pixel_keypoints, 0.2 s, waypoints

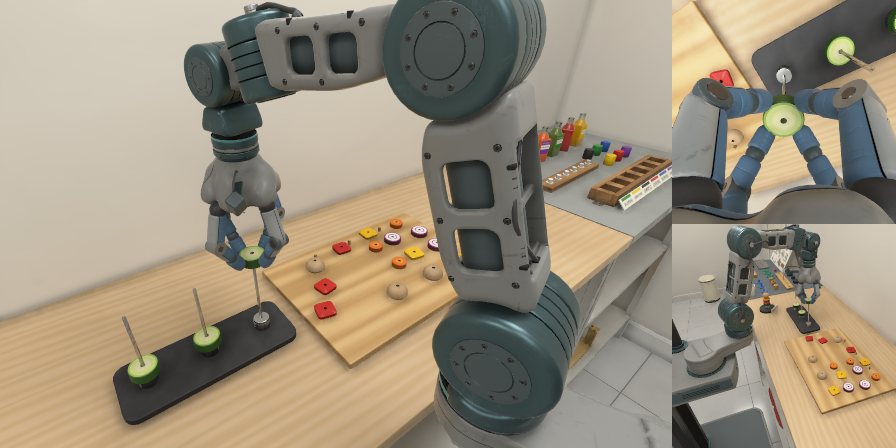R -131 42 591, 1 85 52, -82 -30 50, 35, tips 0 -28 157, 27 0 157, 0 26 157, -26 0 157. Base. Camera 516, -1 -86 -52

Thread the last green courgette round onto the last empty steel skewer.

R406444510425554515407541503t500510497i482501492m500482493r518501492 B500500500
